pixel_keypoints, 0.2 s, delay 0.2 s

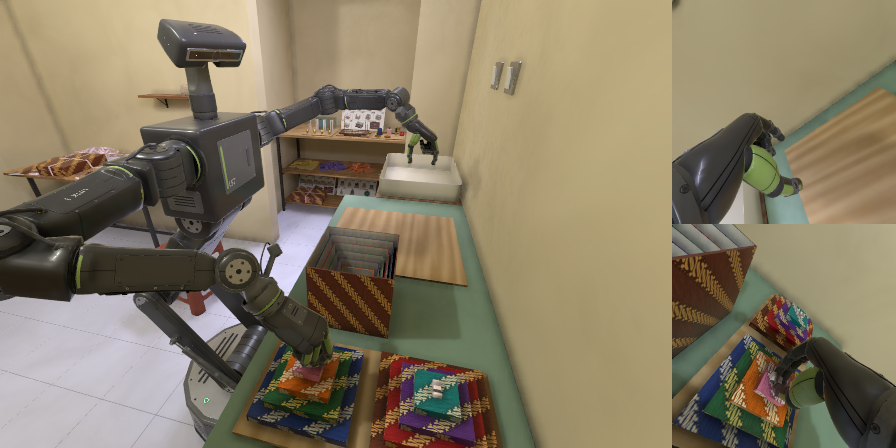R -50 246 562, 2 88 47, 97 9 -22, 9, tips 16 35 124, 24 59 125, 7 59 125, -9 40 59, -20 38 54. L 302 -223 1056, 0 88 47, -97 -11 22, 43, tips 15 -7 125, 15 -86 126, 6 -44 75, -10 -40 66, -21 -39 60. Base. Camera 581, 0 -88 -47

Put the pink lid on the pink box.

R474570490473647489483650493t501516494i499493498m499491496r500500500l500501500 L589351500576403499592405501i500500500m500500500r500500500l500500500 B500500500
